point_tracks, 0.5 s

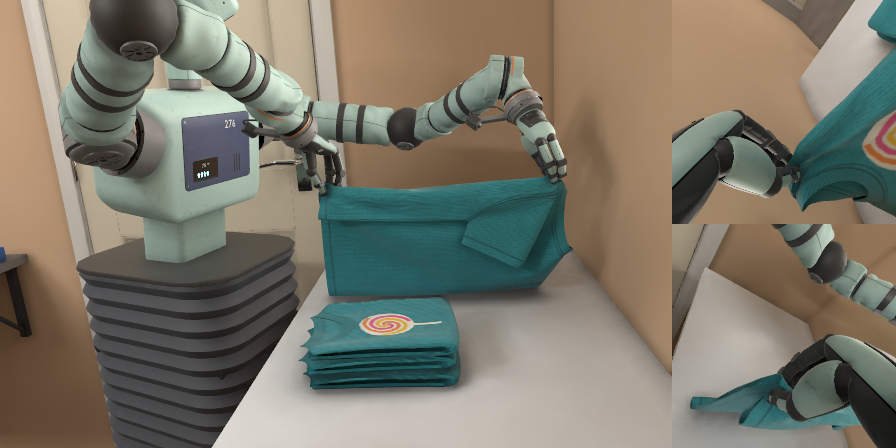R -20 -61 985, 11 95 30, 70 -29 65, 0, tips 13 36 103, 17 48 105, 3 49 105. L 356 -78 908, 38 91 16, -5 -16 99, 0, tips 13 -35 103, 15 -48 105, 4 -47 104. Base. Camera 391, -9 -97 -23
0: (315.8, 122.0, 0.948)
1: (319.9, 190.5, 0.978)
2: (327.8, 187.7, 0.991)
3: (0.013, 0.036, 0.103)
4: (0.017, 0.048, 0.105)
5: (0.003, 0.049, 0.105)
10: (527.4, 107.0, 0.888)
11: (547.9, 175.3, 0.918)
12: (553.2, 176.2, 0.898)
13: (0.013, -0.035, 0.103)
14: (0.015, -0.048, 0.105)
15: (0.004, -0.047, 0.104)
base: (0.000, 0.000, 0.000)

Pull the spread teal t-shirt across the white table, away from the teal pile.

0: (306.9, 93.1, 0.898)
1: (311.5, 165.8, 0.932)
2: (320.7, 163.1, 0.943)
3: (0.016, 0.062, 0.089)
4: (0.017, 0.029, 0.096)
5: (0.004, 0.039, 0.100)
10: (528.4, 75.1, 0.842)
11: (552.2, 147.4, 0.870)
12: (558.1, 147.4, 0.850)
13: (0.017, -0.062, 0.089)
14: (0.017, -0.028, 0.096)
15: (0.004, -0.039, 0.101)
